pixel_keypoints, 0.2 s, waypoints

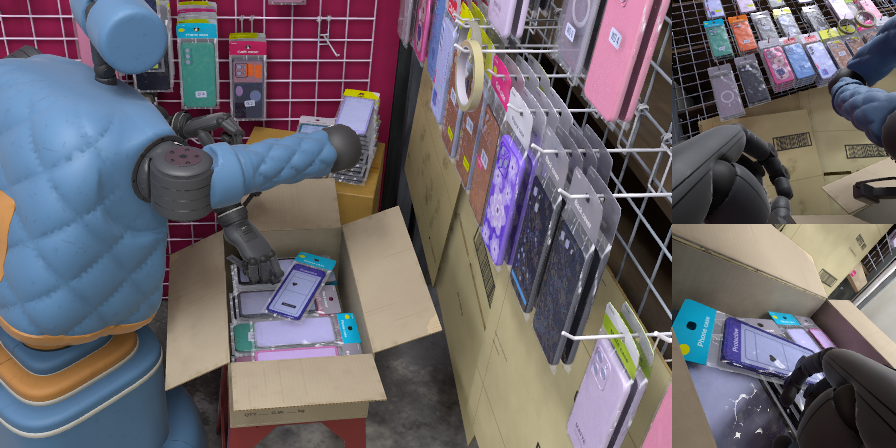R -161 119 1710, 1 85 53, 64 40 -65, 15, tips 17 25 106, 26 69 109, 6 44 75, -13 40 66. L -218 -159 1784, 70 71 7, -67 62 41, 0, tips 17 -39 107, 24 -50 109, 6 -44 71, -13 -40 63. Camera 1684, 6 -80 -60

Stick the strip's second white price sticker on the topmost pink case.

R419510504419577502430588499t500499502i500501500m500500500r500500500 L365335500400397500405389500t500499500i500502499m500500500r500500500
